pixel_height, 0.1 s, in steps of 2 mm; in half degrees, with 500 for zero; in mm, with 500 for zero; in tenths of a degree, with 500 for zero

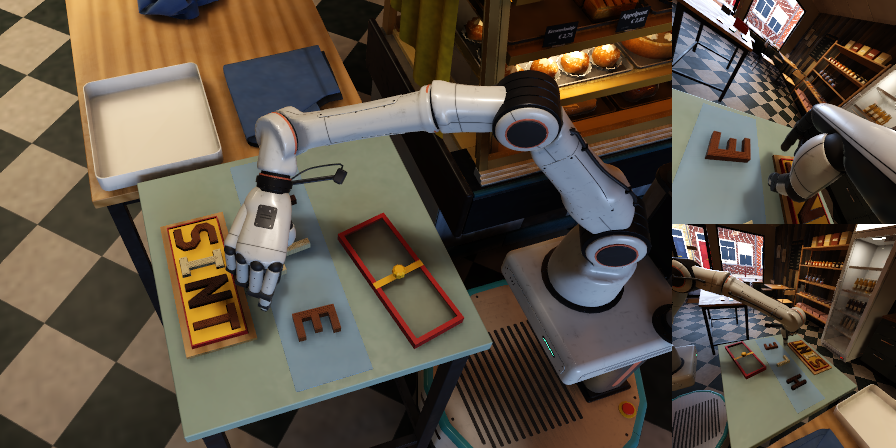R -108 1052 587, -9 97 -22, -18 -24 -95, 28, tips 21 32 177, 21 101 178, 9 62 105, -14 57 93, -30 56 84. Base. Camera 1995, 1 82 57, 100 -2 0

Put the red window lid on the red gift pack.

R296280474492523485501t500500500i500500500m500500499r500500500l500500500 B500500500
